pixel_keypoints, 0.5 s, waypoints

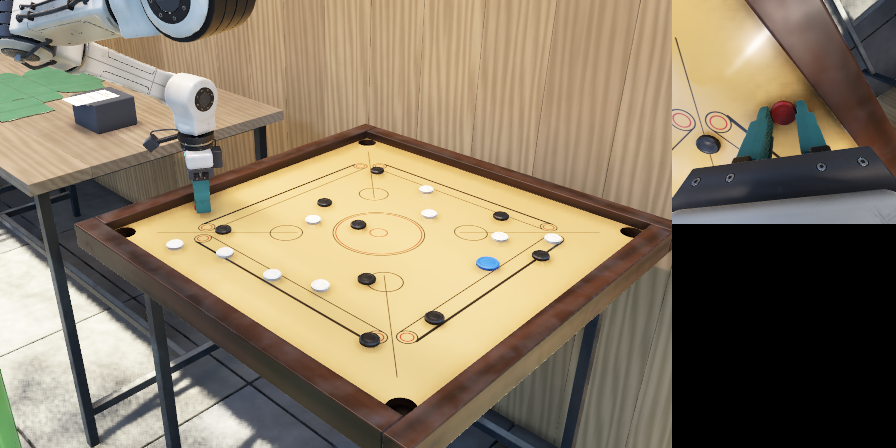R -272 -43 1420, 0 89 46, -26 -44 86, 31. Base. Camera 626, 0 -89 -46

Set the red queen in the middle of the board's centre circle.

R372373490378464492375450488 B500500500
